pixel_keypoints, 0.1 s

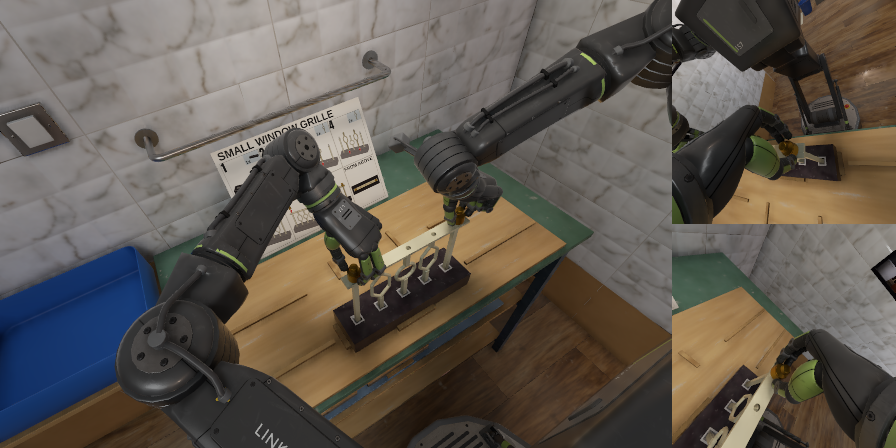R 236 -19 651, 9 65 75, 77 -53 36, 25, tips 15 27 124, 23 66 125, 6 68 125, -10 43 56, -22 42 51. L 31 80 584, 9 67 74, -81 -38 44, 25, tips 16 -27 124, 24 -66 126, 6 -67 125, -10 -43 56, -22 -42 51. Base. Camera 731, -10 -66 -74

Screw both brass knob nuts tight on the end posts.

R634411500612494498629474502t500498500i500502500m500501500r500499502l500500502 L512497501505558503529576499t499501500i500498500m500499500r500501502l500501501 B500500500
